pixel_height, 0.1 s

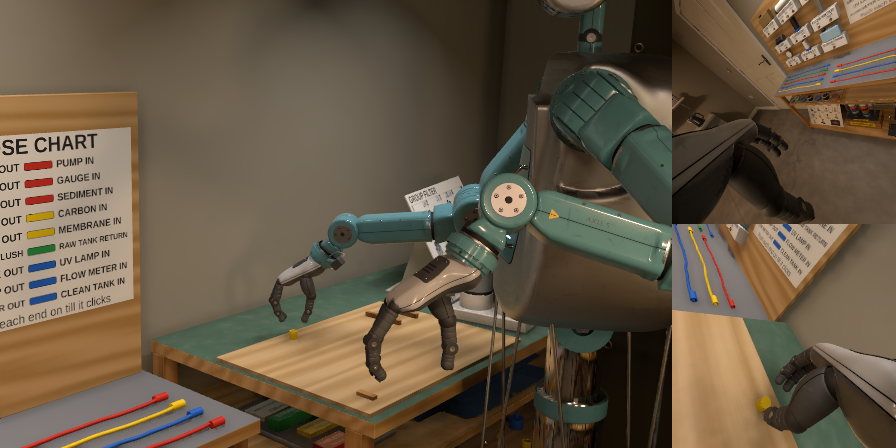R -74 596 1825, 0 100 0, -99 0 17, 33, tips 15 23 125, 24 70 125, 6 71 125. L 106 381 996, 0 100 0, 94 0 34, 77, tips 15 -1 124, 24 -93 126, 7 -93 126. Base. Camera 658, 1 21 98, 100 -3 0

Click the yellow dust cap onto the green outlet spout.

R293315061500501500501t500500500m500501500 L412362277500500500499t500500500i500499500m500500500
